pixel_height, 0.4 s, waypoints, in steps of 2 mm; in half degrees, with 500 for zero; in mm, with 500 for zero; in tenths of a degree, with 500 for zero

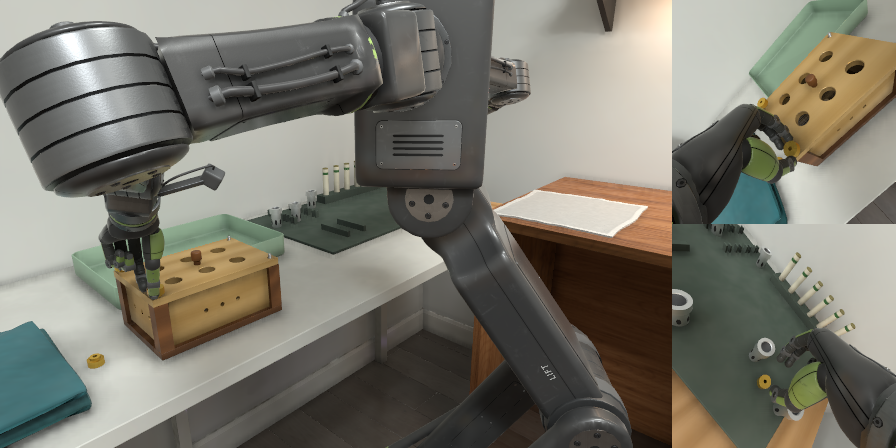R 261 352 1481, 0 100 0, -91 0 42, 35, tips 15 22 124, 24 72 125, 6 72 125, -10 40 66, -21 40 59. L -286 307 668, 0 100 -1, 51 0 -86, 17, tips 15 -30 124, 24 -64 125, 6 -60 123, -10 -40 64, -21 -40 57. Base. Camera 1192, -1 31 95, 100 3 0

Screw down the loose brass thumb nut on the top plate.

R423179420t500500500i500500500r500500500l500500500 L151284442500556499484t501492498i499507498m500502500r500500495l500500497 B500500500
